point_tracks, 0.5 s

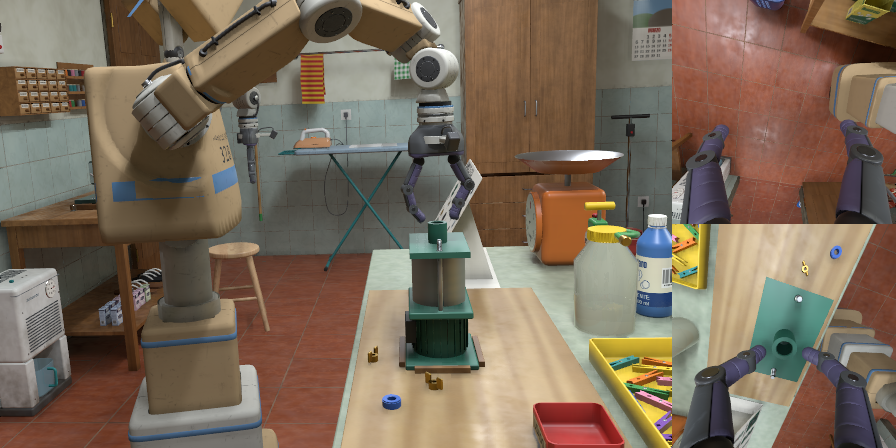R 170 -19 1132, 5 98 19, -99 8 -15, 41, tips 0 -29 146, 0 29 147. L -258 -147 2072, 5 98 19, 15 18 -97, 126, tips 0 75 146, 0 -74 147. Base. Camera 470, -5 -98 -19
0: (434.9, 139.8, 1.109)
1: (454.0, 210.1, 1.137)
2: (418.7, 212.9, 1.128)
3: (0.000, -0.029, 0.146)
4: (0.000, 0.029, 0.147)
10: (248.1, 135.9, 2.049)
11: (251.7, 177.9, 2.001)
12: (250.1, 172.6, 2.143)
13: (0.000, 0.075, 0.146)
14: (0.000, -0.074, 0.147)
base: (0.000, 0.000, 0.000)

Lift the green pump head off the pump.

0: (435.0, 154.8, 1.114)
1: (449.3, 225.0, 1.140)
2: (423.5, 227.1, 1.133)
3: (0.000, -0.021, 0.146)
4: (0.000, 0.020, 0.147)
10: (248.2, 135.9, 2.050)
11: (251.8, 177.9, 2.001)
12: (250.2, 172.6, 2.143)
